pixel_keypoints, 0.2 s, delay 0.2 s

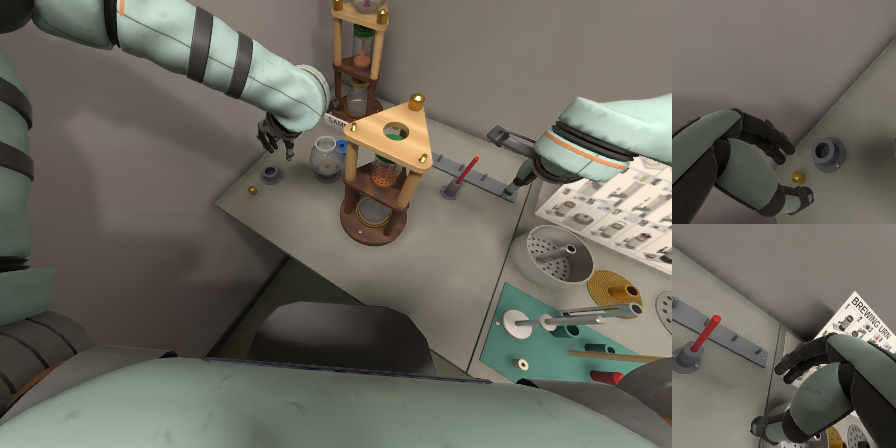R 337 -72 419, 1 44 90, 80 -54 26, 45, tips 13 11 104, 20 68 106, 6 69 106. L -127 -165 513, -2 44 90, 82 53 -24, 34, tips 13 -16 104, 20 -63 105, 5 -62 105. Base. Head 4 55. Camera 1322, -1 -43 -90

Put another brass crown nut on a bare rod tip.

R739365502667454501688429501t500500500i500500500m500500500 L402356631428425597407414591t500501500i500500500m500500500 B500500500
